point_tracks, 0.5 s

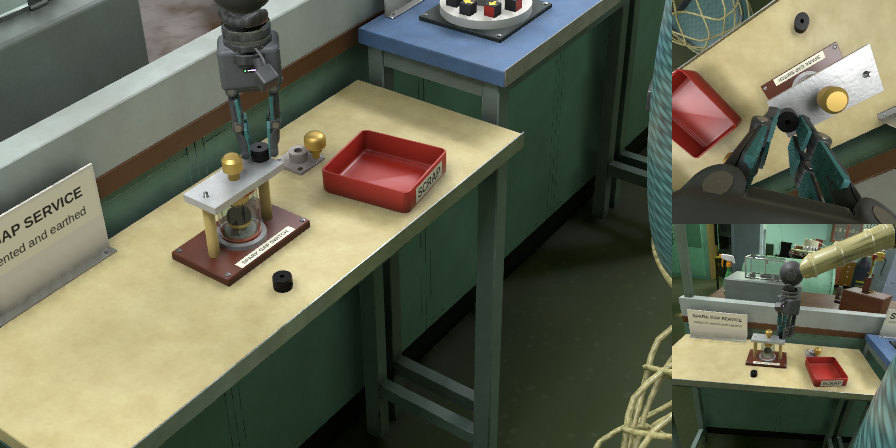R -106 -118 1537, 6 82 57, -100 9 -3, 24. Base. Camera 918, -6 -82 -58
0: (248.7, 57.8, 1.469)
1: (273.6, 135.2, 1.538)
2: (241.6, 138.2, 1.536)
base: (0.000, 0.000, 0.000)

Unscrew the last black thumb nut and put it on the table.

0: (240.2, 57.6, 1.459)
1: (252.2, 133.4, 1.536)
2: (244.8, 140.5, 1.521)
